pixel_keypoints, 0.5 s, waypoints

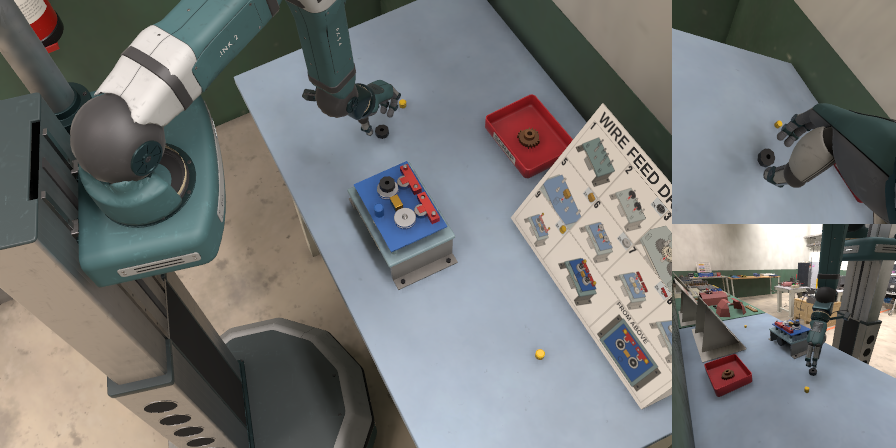R 87 -216 1541, 13 49 86, 63 -72 31, 44, tips 14 17 125, 24 76 125, 6 76 125. Base. Camera 2138, -12 -50 -86

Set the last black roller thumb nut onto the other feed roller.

R540305526534375524554341524t500500500i500500500m500501500 B500500500
